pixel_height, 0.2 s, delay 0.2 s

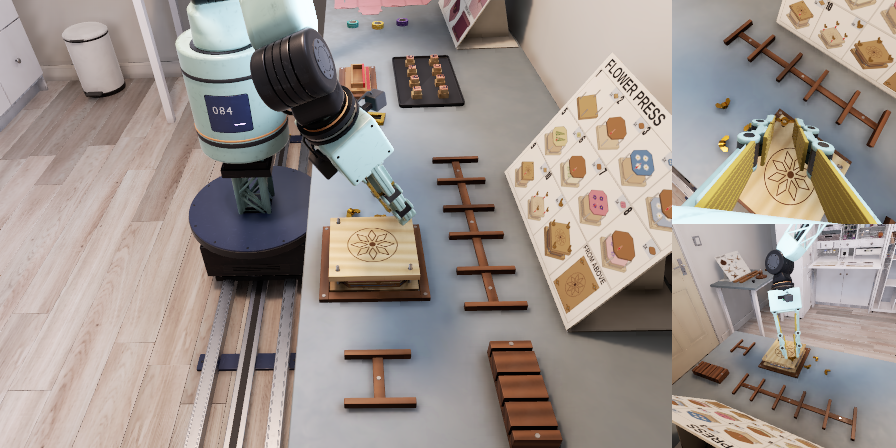R 80 583 718, 43 87 24, 49 0 -87, 31. Base. Camera 674, -3 65 76, 100 4 0

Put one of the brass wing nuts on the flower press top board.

R395208083500500500493
